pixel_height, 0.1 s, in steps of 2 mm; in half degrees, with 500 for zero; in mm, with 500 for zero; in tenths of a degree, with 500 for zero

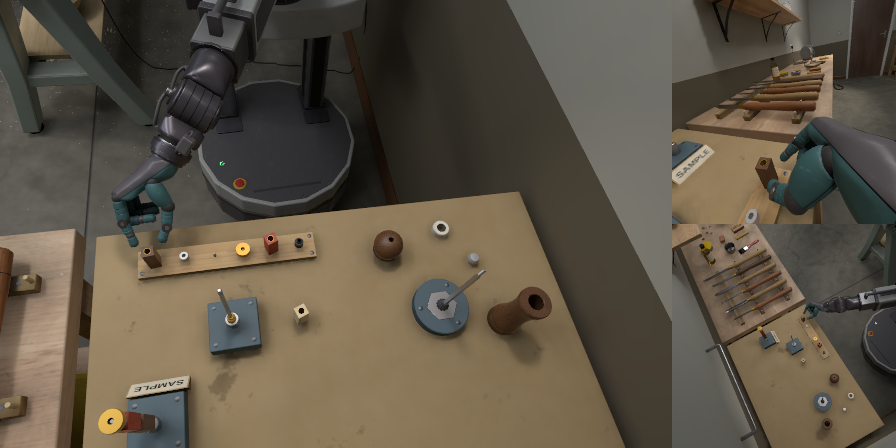R -241 677 296, 17 66 -73, -98 0 -22, 13, tips 15 25 122, 15 70 123, 6 37 87, -8 32 78, -19 33 70. Base. Camera 1616, 10 89 44, 99 -11 0

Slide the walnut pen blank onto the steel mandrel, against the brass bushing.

R147237470500500500501t500500500i500500500m500500500r500500499l500500500 B500500500
